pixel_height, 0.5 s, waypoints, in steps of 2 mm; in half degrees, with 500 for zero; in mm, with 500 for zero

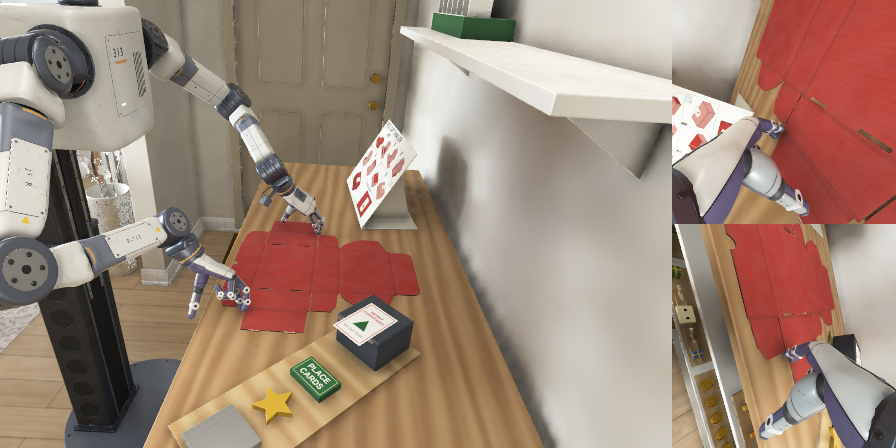R -234 642 777, 7 92 -40, 86 15 49, 96, tips 15 -12 123, 23 106 124, 6 107 125, -10 40 66, -21 39 60. L -75 642 1212, -6 92 39, -97 -14 18, 96, tips 15 12 123, 25 -109 123, 6 -106 125, -10 -40 66, -21 -39 60. Camera 1485, 3 46 89, 100 -6 0

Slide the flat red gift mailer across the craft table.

R191309421499470502500t500500500i504502499m500500500r500500500l500500500 L281222421500500501500t500500500i499508502m500500500r500500500l501500500
